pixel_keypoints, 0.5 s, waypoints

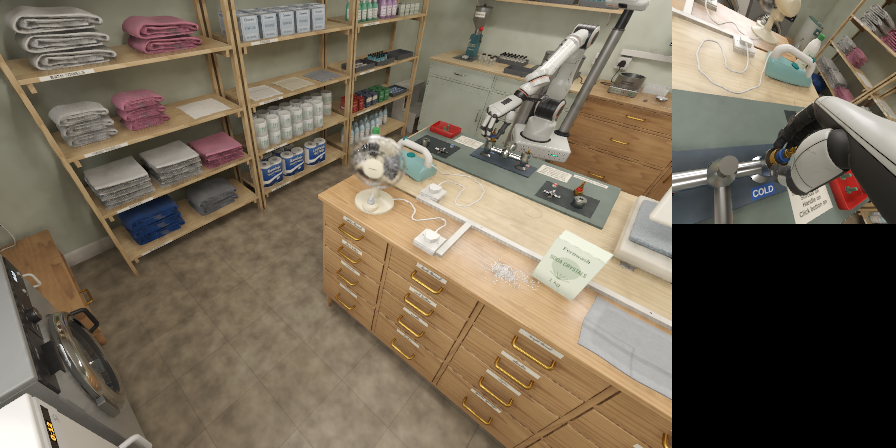R 794 -445 1548, -2 76 65, -99 9 -13, 24, tips 21 44 176, 34 89 178, 9 89 178, -14 60 79, -31 60 72. Base. Camera 1662, 2 -75 -66

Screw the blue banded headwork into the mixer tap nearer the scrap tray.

R665332497658368492652366504t503520494i498490497m500488496r500500500l501499500
